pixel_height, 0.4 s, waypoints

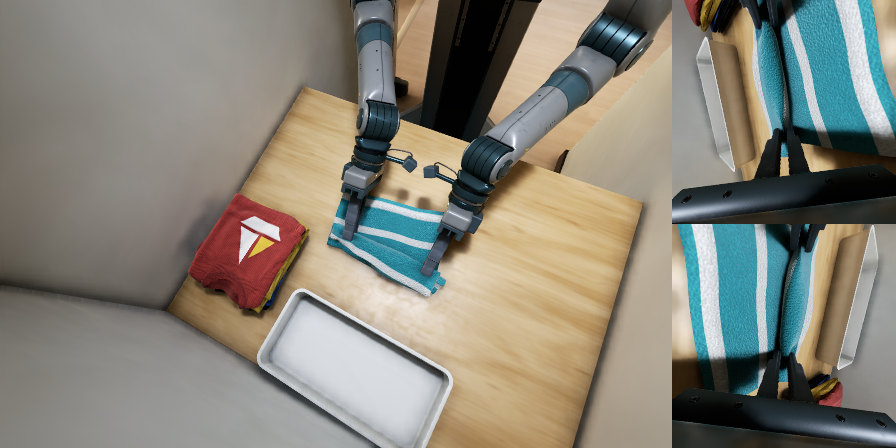R -65 781 249, -28 71 -65, -32 -71 -63, 13. L 105 782 162, -37 70 -61, 32 71 63, 11. Camera 812, -12 94 33, 99 12 0

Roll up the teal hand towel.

R348231032502501499507 L428266032502500498513
